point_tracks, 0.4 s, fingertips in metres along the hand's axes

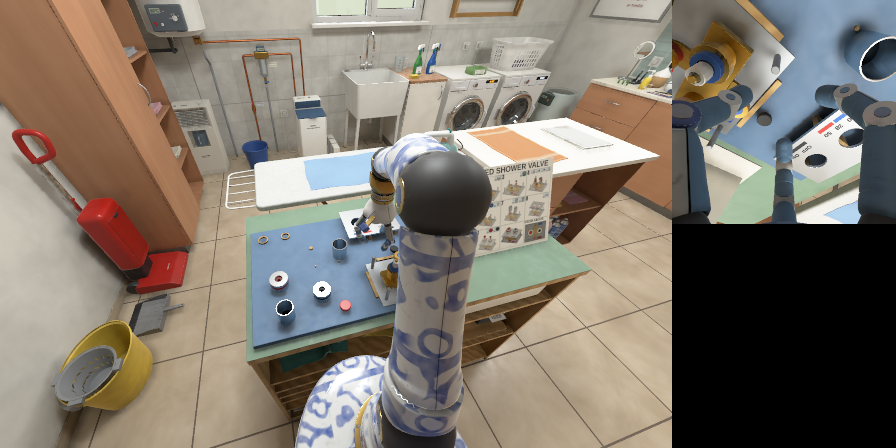R 122 41 754, 2 72 69, -44 -61 66, 63, tips 0 -39 147, 34 20 147, -34 20 147. Base. Camera 685, 0 -73 -68
0: (379.8, 206.0, 0.672)
1: (383.3, 246.1, 0.727)
2: (368.3, 228.1, 0.782)
3 thumb: (0.000, -0.039, 0.147)
4 index: (0.034, 0.020, 0.147)
5 middle: (-0.034, 0.020, 0.147)
base: (0.000, 0.000, 0.000)

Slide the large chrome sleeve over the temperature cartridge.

0: (347.8, 204.3, 0.706)
1: (358.5, 238.9, 0.773)
2: (335.3, 229.3, 0.804)
3 thumb: (0.000, -0.040, 0.147)
